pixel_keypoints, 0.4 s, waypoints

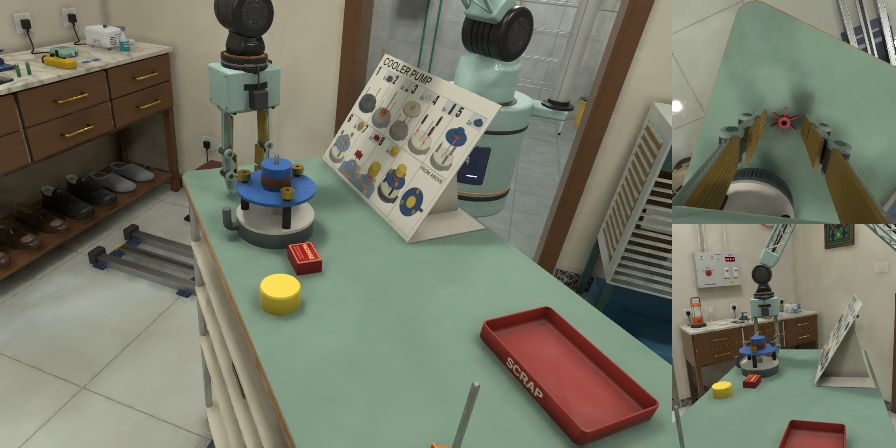R -195 -100 1063, -8 86 51, 77 -27 58, 56. Camera 499, 8 -86 -50

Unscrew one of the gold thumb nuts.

R407284349396383362420375354
